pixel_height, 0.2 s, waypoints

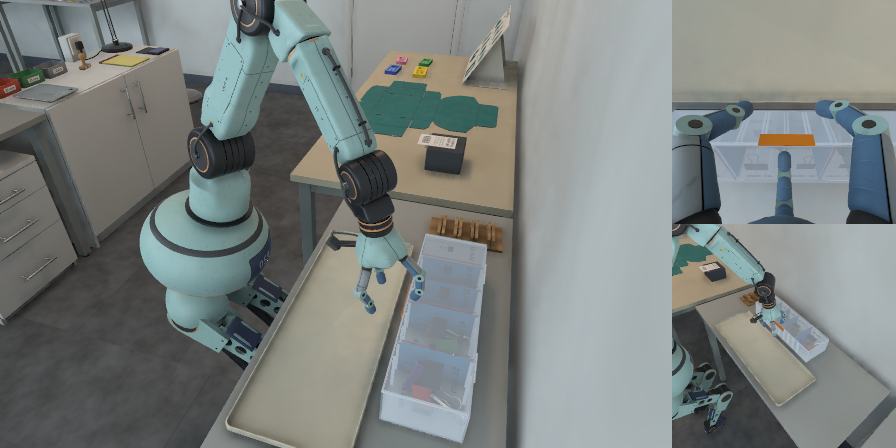R 98 629 644, 19 98 -7, 74 -10 67, 80, tips 0 -47 146, 42 24 147, -42 25 145. Base. Camera 714, 0 59 81, 100 0 0

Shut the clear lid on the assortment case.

R388288097503500507538t500477500i519511500m477512503 B500500500
